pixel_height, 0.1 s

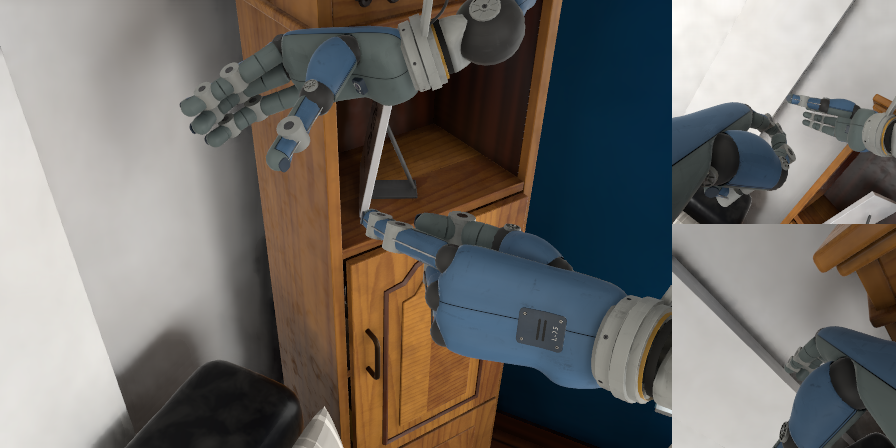R -128 357 689, -71 36 -60, -63 7 78, 154, tips 26 -17 196, 37 167 199, 7 168 200, -22 168 194. L 121 459 589, -12 35 93, 99 13 8, 0, tips 56 -123 151, 50 -176 193, 9 -65 103, -18 -60 95. Camera 677, -2 59 81, 100 4 0

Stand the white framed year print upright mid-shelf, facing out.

R237128320500500500500 L445235183497510496500t500500500i500500500m500500500r500500500
